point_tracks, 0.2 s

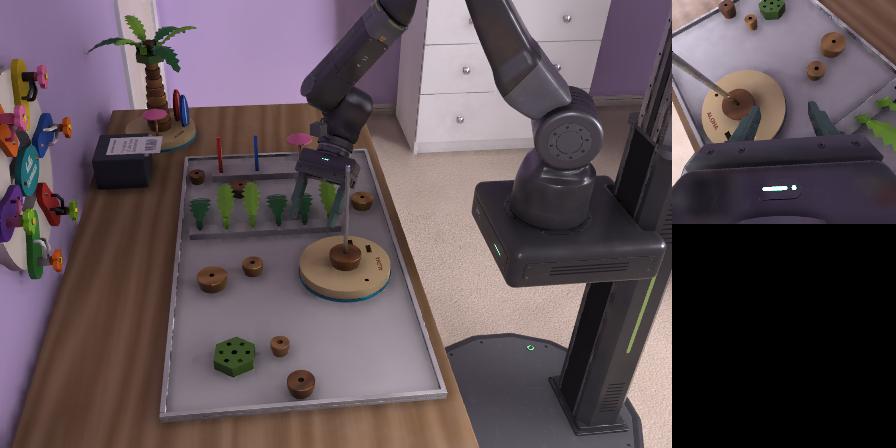R -44 -15 1334, -30 95 -11, -91 -25 33, 68. Base. Camera 838, 2 -82 -57
0: (331.0, 155.4, 1.348)
1: (333.1, 221.1, 1.320)
2: (290.8, 209.5, 1.349)
base: (0.000, 0.000, 0.000)

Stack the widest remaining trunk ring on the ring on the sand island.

0: (298.2, 154.6, 1.346)
1: (298.3, 220.4, 1.317)
2: (257.4, 208.2, 1.348)
